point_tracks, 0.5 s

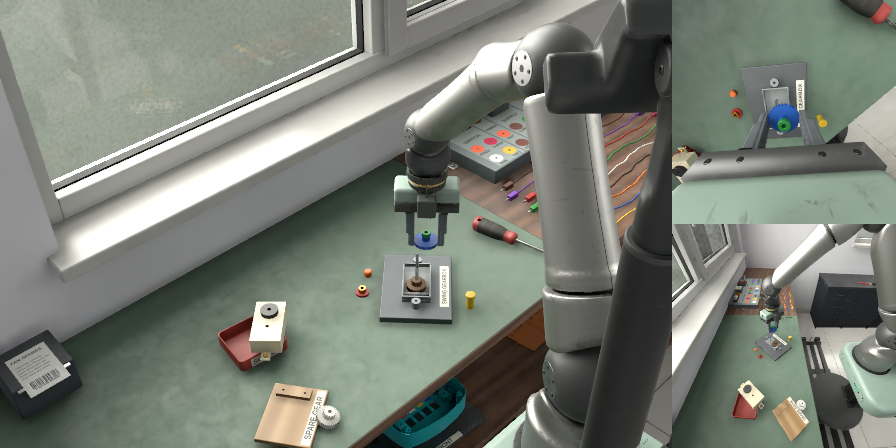R 162 24 1446, 5 79 61, 99 2 -11, 42. Base. Camera 1026, -6 -79 -61
0: (426.1, 181.9, 1.373)
1: (407.7, 236.2, 1.450)
2: (442.4, 237.0, 1.443)
base: (0.000, 0.000, 0.000)

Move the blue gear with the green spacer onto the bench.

0: (465.9, 203.9, 1.394)
1: (447.0, 256.4, 1.470)
2: (478.7, 257.2, 1.464)
